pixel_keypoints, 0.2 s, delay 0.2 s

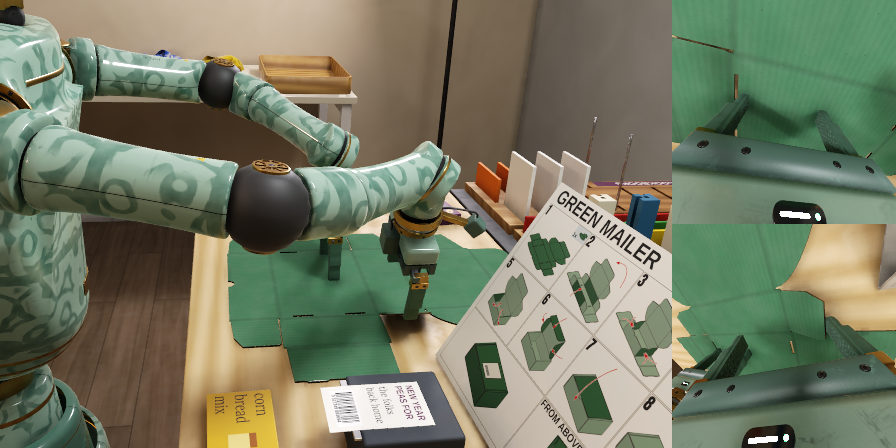R 103 91 1024, -9 75 66, 14 67 -73, 110. L -12 66 1202, -4 92 39, 16 39 -91, 94. Base. Camera 542, 4 -92 -39

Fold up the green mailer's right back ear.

R576479516555518515571609520 L495474504496587503487543506 B500500500
